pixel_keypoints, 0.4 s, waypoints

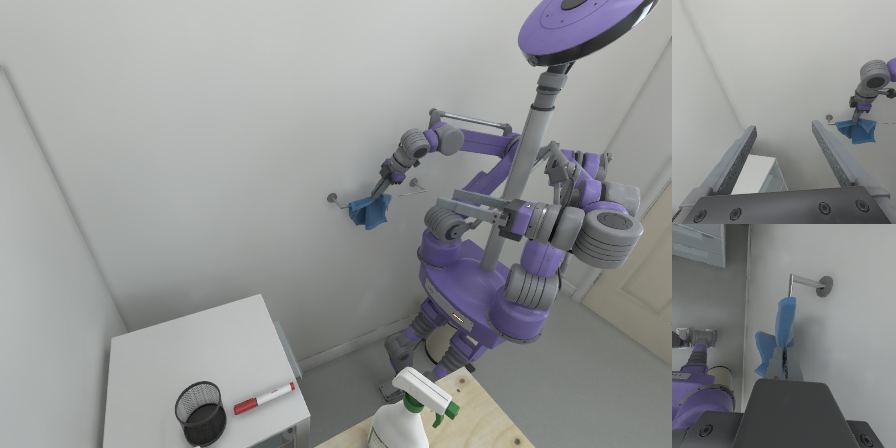R 139 -105 1097, -40 55 74, -38 -83 41, 4. L 227 -50 609, -77 -31 55, 63 -25 74, 80. Camera 733, 7 -82 -56

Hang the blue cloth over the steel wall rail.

R557439510540473511538469507 L682487500
